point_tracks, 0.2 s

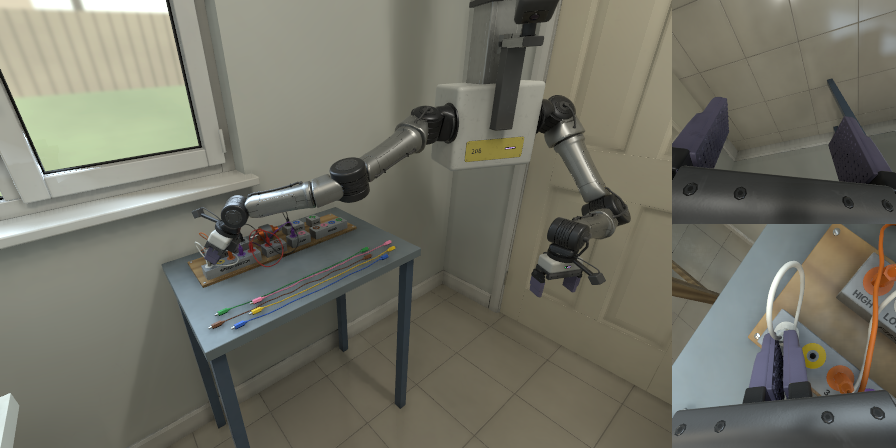R -366 98 996, -52 77 38, 11 -38 92, 5. L 618 181 955, 5 90 43, -99 11 -12, 94. Base. Camera 1371, -5 -90 -43
0: (228.1, 225.2, 0.951)
1: (210.0, 258.0, 0.985)
2: (213.8, 254.1, 1.007)
10: (562.1, 250.1, 0.904)
11: (533.6, 289.3, 0.949)
12: (570.0, 284.0, 0.962)
base: (0.000, 0.000, 0.000)

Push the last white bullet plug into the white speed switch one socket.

0: (227.6, 225.2, 0.951)
1: (209.0, 259.3, 0.979)
2: (214.5, 253.5, 1.013)
10: (562.2, 250.0, 0.903)
11: (533.8, 289.2, 0.948)
12: (570.2, 283.8, 0.962)
